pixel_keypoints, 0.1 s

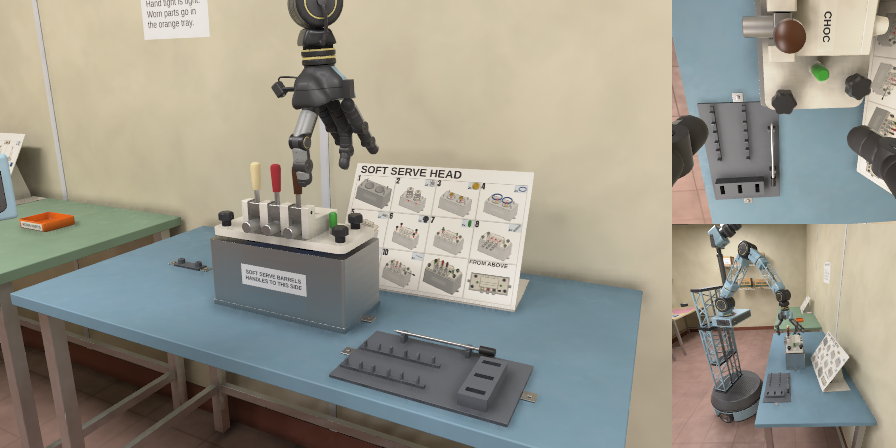R -17 -109 1021, 7 95 32, 54 -30 78, 103, tips 0 -69 176, 30 121 160, 0 58 178, -30 121 160. Base. Camera 486, -3 -96 -26

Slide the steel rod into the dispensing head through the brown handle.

R492318494477427507516409481t500509500i500503497m500489501r500504496 B500500500
